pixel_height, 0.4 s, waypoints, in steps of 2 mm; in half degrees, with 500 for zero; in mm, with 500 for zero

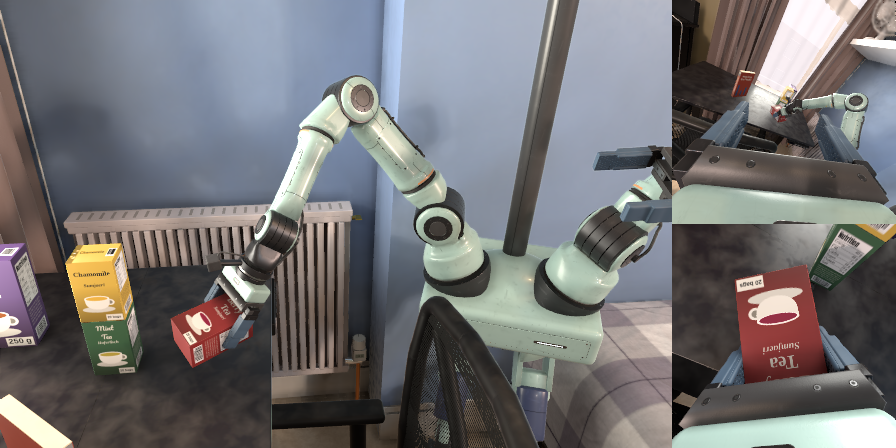R -224 637 815, -52 83 -17, -62 -23 75, 83. L 392 277 669, -100 7 1, -2 -33 94, 94. Camera 1530, 0 45 89, 100 -1 0

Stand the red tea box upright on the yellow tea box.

R210300475541457511499 L617184626
